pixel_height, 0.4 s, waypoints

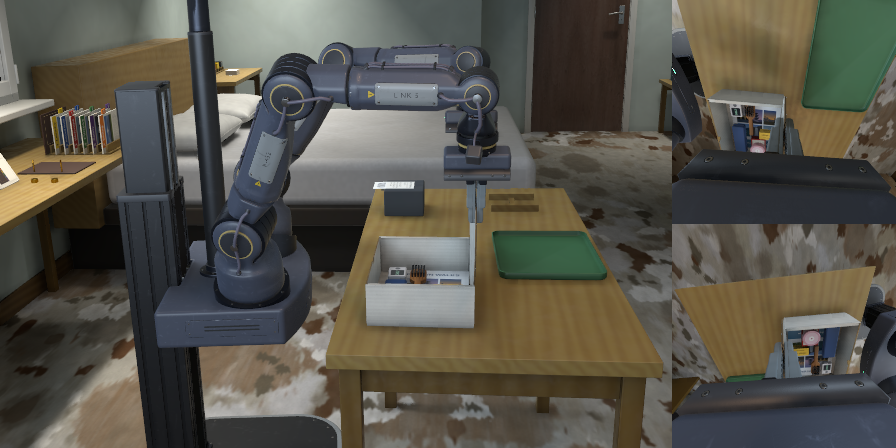R 231 405 1337, 2 99 14, -99 0 14, 2. L 283 405 1711, -2 99 -14, 99 0 -13, 2. Base. Camera 643, -1 30 96, 100 4 0

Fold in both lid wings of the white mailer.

R468213238500523500498 L465165238500477500498 B500500500
